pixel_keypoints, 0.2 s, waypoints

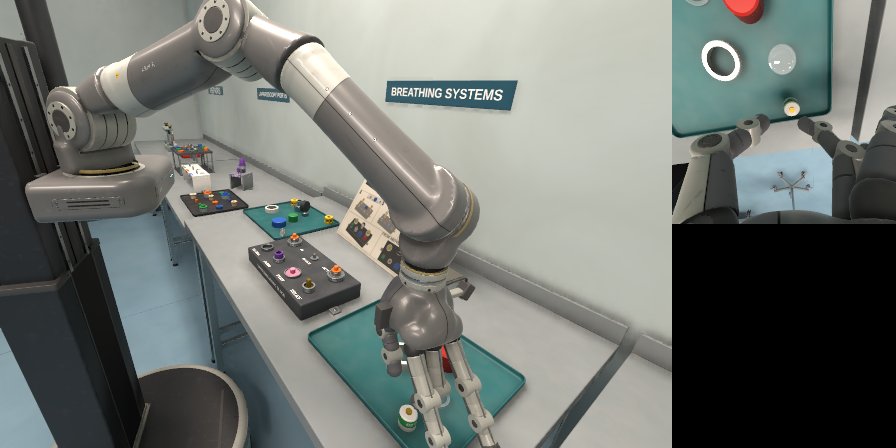R 108 238 477, -3 93 37, 41 35 -84, 38, tips 0 -32 176, 30 125 157, 0 29 178, -30 118 163. Base. Camera 487, 4 -92 -39

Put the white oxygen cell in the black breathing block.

R585655487564730489587776485t500500500i500500500m500500500r500507494
